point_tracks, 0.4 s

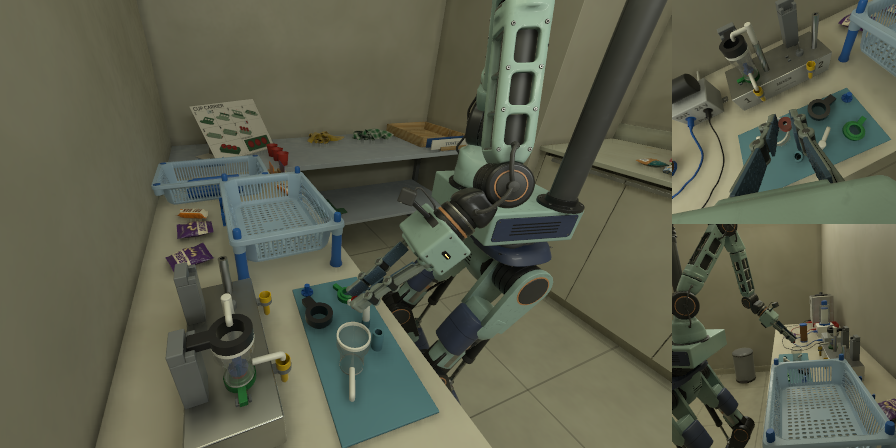R 44 120 519, -73 64 24, -14 -49 86, 22. Base. Camera 509, 3 -87 -49
0: (415.7, 249.5, 0.490)
1: (363.2, 301.5, 0.501)
2: (357.9, 284.9, 0.537)
base: (0.000, 0.000, 0.000)

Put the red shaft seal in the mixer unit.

0: (346.5, 225.9, 0.526)
1: (299.7, 274.0, 0.540)
2: (298.3, 267.2, 0.557)
